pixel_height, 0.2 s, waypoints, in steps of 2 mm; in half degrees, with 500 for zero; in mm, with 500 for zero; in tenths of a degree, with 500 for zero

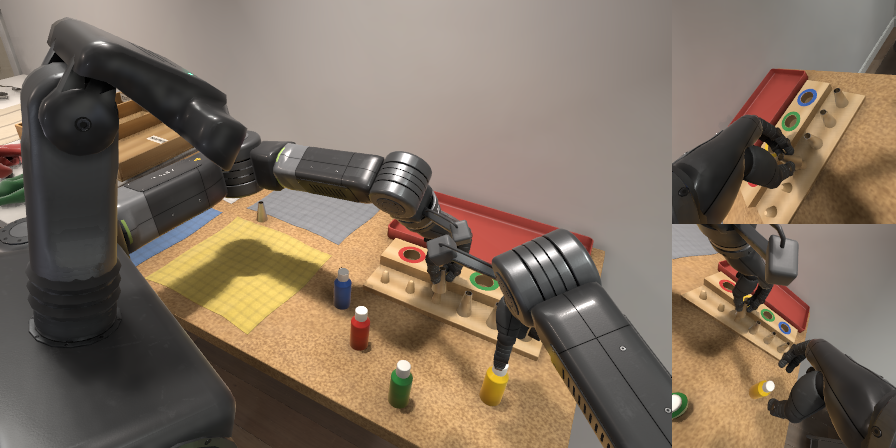R 237 462 414, 0 100 0, 54 0 84, 49, tips 15 15 125, 24 79 125, 6 79 125, -10 40 66, -21 39 60. L 193 505 602, 0 100 0, -84 0 -55, 8, tips 15 -34 124, 24 -57 125, 6 -58 126, -10 -43 56, -22 -42 51. Base. Camera 1380, 2 56 83, 100 -3 0

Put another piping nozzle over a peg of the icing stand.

R507342459500500500501t500500500i500500500m500500500r500500500l500500500 L441274436500500500492t500489496i499505498m500507497r500500500l500500500
